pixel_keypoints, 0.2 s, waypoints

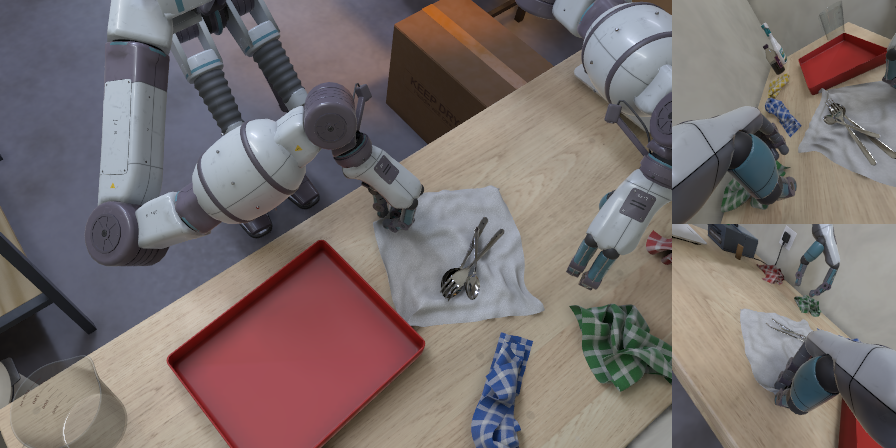R 100 -18 1073, 0 50 87, 84 47 -28, 0, tips 21 44 154, 30 63 155, 6 62 155. L 404 51 935, 0 50 86, 54 -73 42, 41, tips 21 -28 153, 29 -88 155, 6 -89 155. Base. Camera 1790, 0 -50 -87

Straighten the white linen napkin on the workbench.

R560430500547480501560490499t504538483i498475488m501488493 L780489500756524501742570499t500500501i500500500m500500500 B500500500
